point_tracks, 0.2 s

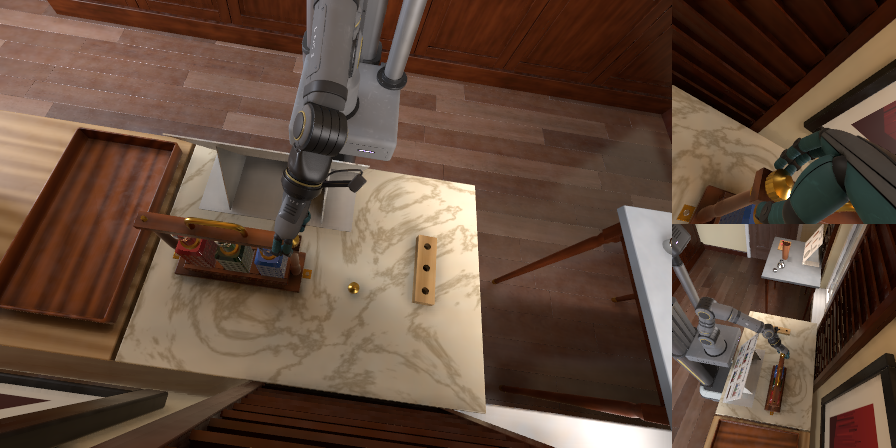R -78 27 582, -7 37 93, -50 79 -36, 36, tips 13 15 104, 20 63 105, 5 63 105. Base. Camera 802, 8 -39 -92
0: (289.0, 211.4, 0.471)
1: (301.0, 225.7, 0.592)
2: (284.5, 250.0, 0.572)
3: (0.013, 0.015, 0.104)
4: (0.020, 0.063, 0.105)
5: (0.005, 0.063, 0.105)
base: (0.000, 0.000, 0.000)

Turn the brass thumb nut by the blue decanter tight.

0: (287.6, 210.8, 0.469)
1: (293.6, 224.1, 0.590)
2: (289.1, 252.3, 0.569)
4: (0.020, 0.064, 0.105)
5: (0.005, 0.064, 0.105)
